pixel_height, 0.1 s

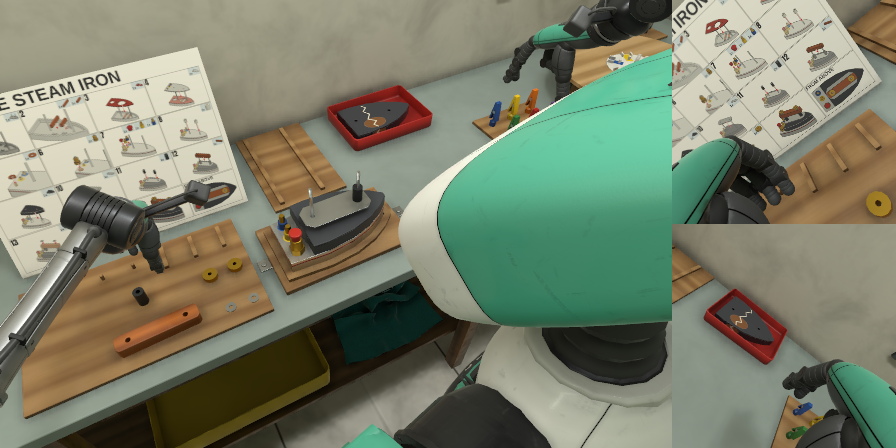R 322 413 652, 0 100 1, -45 -1 89, 96, tips 15 -12 123, 24 106 124, 6 106 125, -10 40 66, -21 40 59. L -290 544 426, -1 100 1, 46 1 -89, 33, tips 15 -23 124, 21 -71 125, 4 -71 125, -13 -71 122, -28 -73 110. Base. Camera 655, -1 75 67, 100 2 0

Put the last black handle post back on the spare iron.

R536091242t501499500m500500500r500500500l500500500 L132271089500500500499t500500500i500499500m500501500r500500500l500500500 B500500500
